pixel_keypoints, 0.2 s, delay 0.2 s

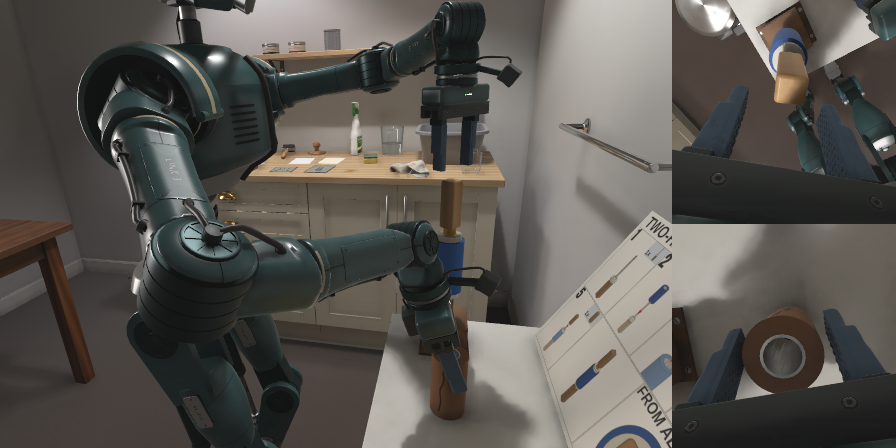R 177 212 614, 37 89 27, -15 34 -93, 62. L 197 -106 693, 5 94 33, -83 22 -52, 56. Base. Camera 1291, -4 -94 -34

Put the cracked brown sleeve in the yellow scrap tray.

R592598494615680481620722508 L597279617595385593618374598 B500500500
